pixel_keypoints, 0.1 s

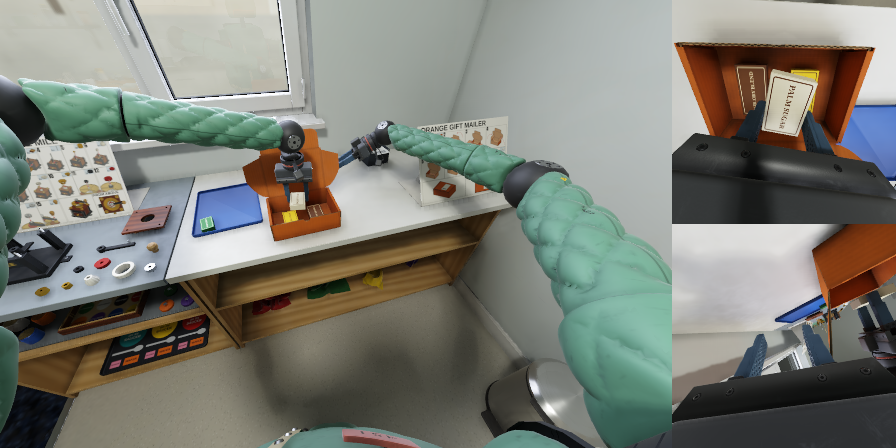R 14 -249 909, -84 46 27, 3 54 -84, 50. L -131 -91 769, 0 73 68, -99 7 -8, 49. Base. Camera 1346, 0 -73 -68

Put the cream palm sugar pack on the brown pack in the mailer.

R528383500502403500503411500 L473408528467456522483452530 B500500500
